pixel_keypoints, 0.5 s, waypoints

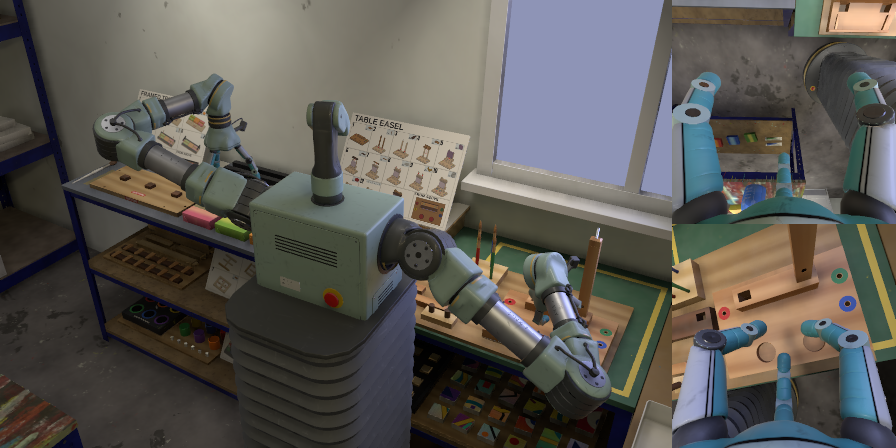R 527 204 1598, 35 43 83, 26 81 -53, 45, tips 0 -31 146, 26 15 146, -26 15 146. L -298 -130 1792, 3 86 50, 100 -1 -4, 142, tips 0 82 147, 71 -41 147, -71 -41 147. Base. Camera 1131, -3 -86 -50

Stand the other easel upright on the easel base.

R709596501707604501719639501i500500500m500500500 L383367503418427503360429503 B508600515
